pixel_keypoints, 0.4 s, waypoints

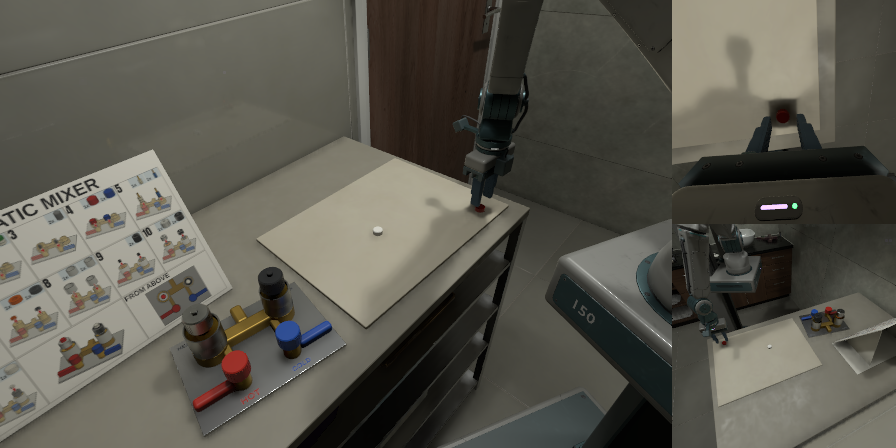R 331 -63 882, 8 77 63, 78 -44 45, 36. Base. Camera 571, -8 -78 -62

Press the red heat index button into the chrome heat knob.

R651393508 B500500500
